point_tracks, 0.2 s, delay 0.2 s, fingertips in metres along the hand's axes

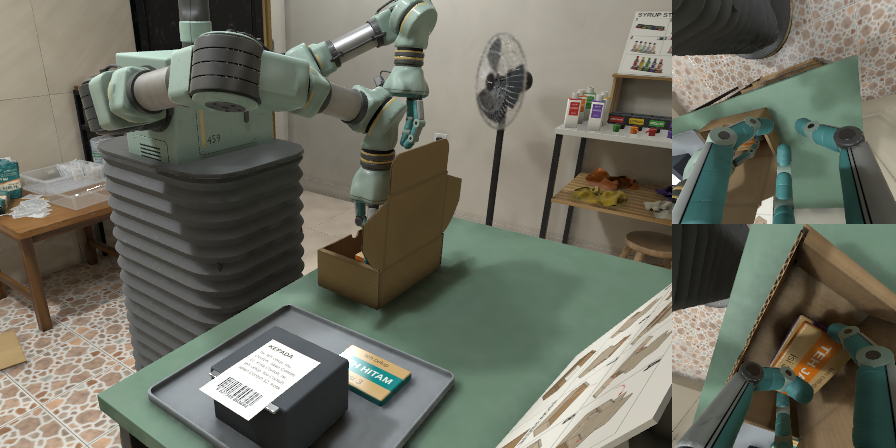R 70 38 958, -1 93 38, 77 25 -59, 83, tips 0 21 109, 56 30 149, -56 31 149. L 135 -175 1090, -7 96 26, 45 -20 87, 29, tips 0 23 147, 19 -11 147, -20 -11 147. Base. Camera 454, 1 -93 -38
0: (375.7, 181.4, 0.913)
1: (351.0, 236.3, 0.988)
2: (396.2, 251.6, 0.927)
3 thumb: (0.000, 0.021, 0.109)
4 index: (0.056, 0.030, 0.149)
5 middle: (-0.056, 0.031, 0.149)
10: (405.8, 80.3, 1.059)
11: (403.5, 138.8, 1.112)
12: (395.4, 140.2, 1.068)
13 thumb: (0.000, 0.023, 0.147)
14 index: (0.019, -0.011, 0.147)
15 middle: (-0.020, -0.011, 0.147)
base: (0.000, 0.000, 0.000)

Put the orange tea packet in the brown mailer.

0: (374.7, 195.4, 0.923)
1: (353.8, 249.9, 0.993)
2: (392.0, 263.3, 0.942)
4 index: (0.048, 0.029, 0.150)
5 middle: (-0.048, 0.029, 0.150)
10: (405.6, 80.2, 1.059)
11: (403.4, 138.7, 1.112)
12: (395.3, 140.2, 1.068)
14 index: (0.020, -0.011, 0.147)
15 middle: (-0.021, -0.011, 0.147)
